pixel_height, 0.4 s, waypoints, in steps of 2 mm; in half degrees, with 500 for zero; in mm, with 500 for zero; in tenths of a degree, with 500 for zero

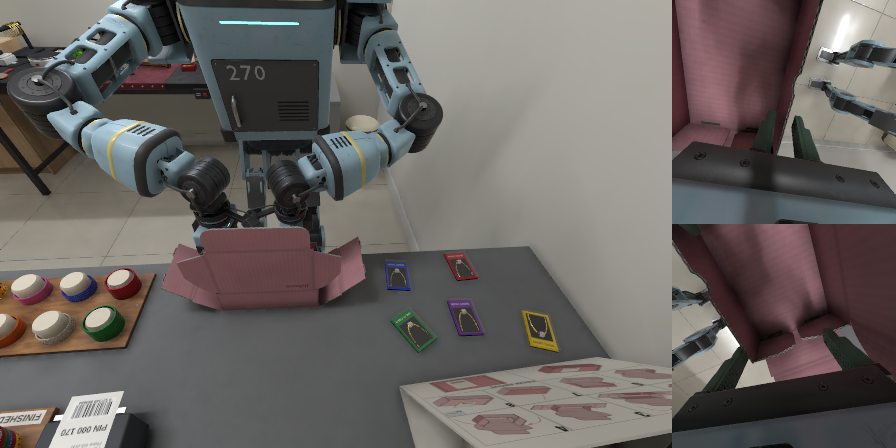R -230 546 439, 0 100 -7, -9 -7 -99, 104. L -83 559 499, -1 99 13, -8 -13 99, 24. Base. Camera 1374, 2 69 72, 100 -3 0

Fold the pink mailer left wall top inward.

R226261410504501500499 L295234426494494499496 B500500500
